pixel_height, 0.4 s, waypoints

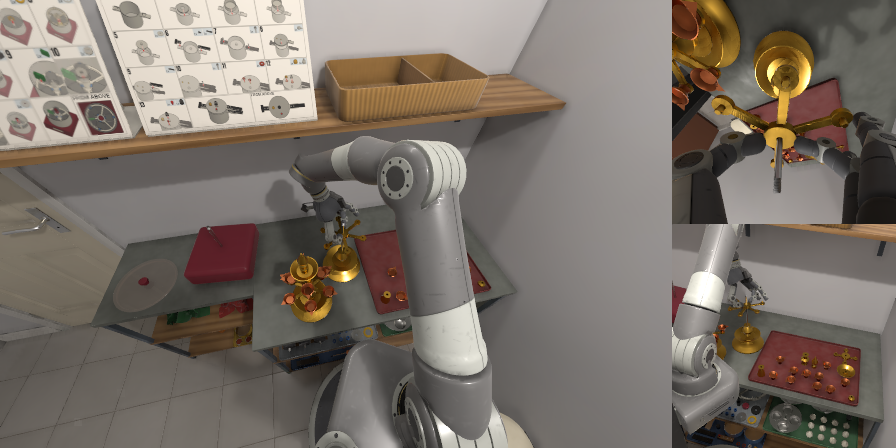R 25 662 512, 40 91 -12, 28 0 96, 33, tips 0 -34 159, 30 98 176, 0 22 160, -30 95 176. Base. Head 18 50. Camera 908, 0 77 64, 100 0 0

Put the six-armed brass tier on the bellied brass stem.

R341238198494500478485t500515493i500500500m500478487r500500500 B500500500
